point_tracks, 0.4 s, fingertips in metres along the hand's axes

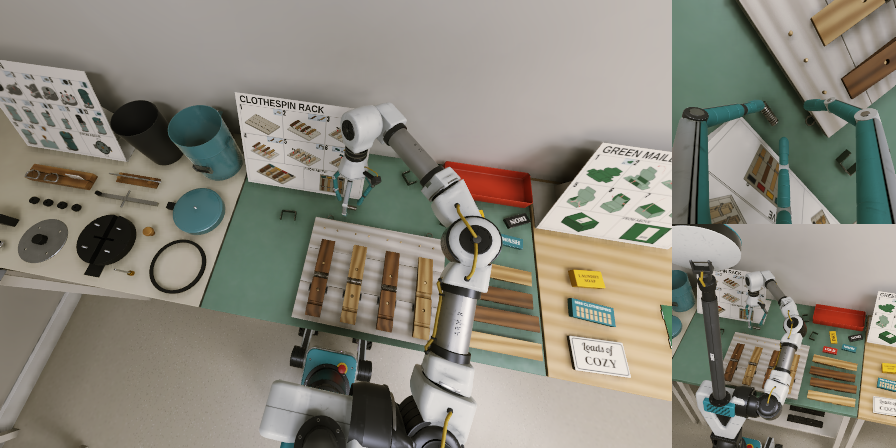R 40 -65 834, -6 58 81, -97 17 -19, 62, tips 0 -37 199, 32 19 200, -32 18 199. Base. Camera 1635, 0 -36 -93
0: (351.1, 177.1, 0.736)
1: (358.8, 201.5, 0.841)
2: (335.1, 205.4, 0.826)
3 thumb: (0.000, -0.037, 0.199)
4 index: (0.032, 0.019, 0.200)
5 middle: (-0.032, 0.018, 0.199)
base: (0.000, 0.000, 0.000)

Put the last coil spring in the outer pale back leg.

0: (352.8, 183.9, 0.772)
1: (359.8, 206.0, 0.878)
2: (337.4, 210.4, 0.861)
3 thumb: (0.000, -0.037, 0.200)
4 index: (0.033, 0.019, 0.200)
5 middle: (-0.033, 0.018, 0.199)
